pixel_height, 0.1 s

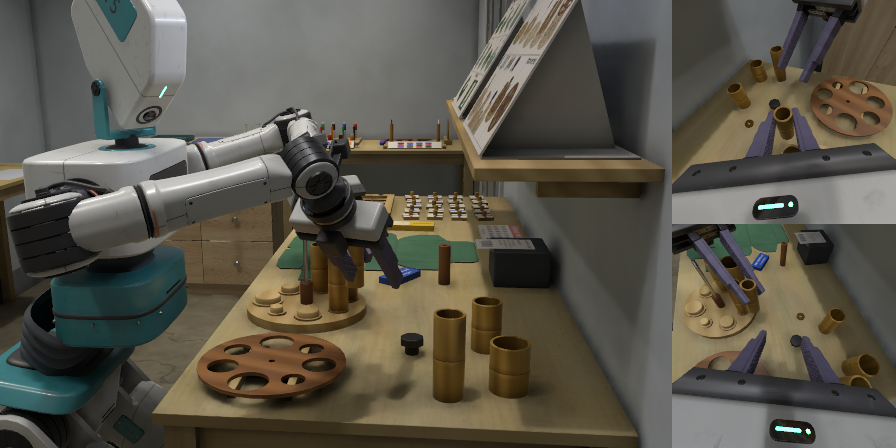R 50 320 1025, 33 72 61, 88 0 -48, 65. L 28 324 1151, 35 58 -74, -91 1 -42, 31. Base. Camera 458, 0 23 97, 100 2 0

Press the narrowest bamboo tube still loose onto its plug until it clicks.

R390279145495511503499 L322251140500516501488
